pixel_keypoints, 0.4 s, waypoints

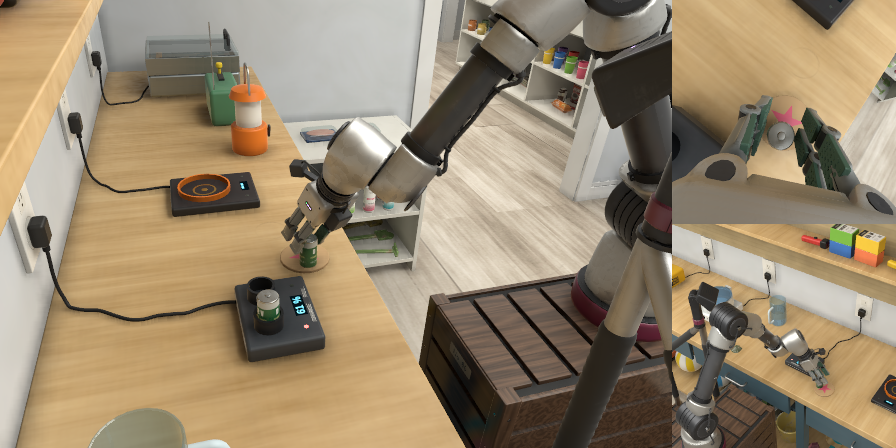R -57 18 977, -37 51 78, 76 -32 57, 42. Camera 596, 4 -85 -52

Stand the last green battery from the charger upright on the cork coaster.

R491456496
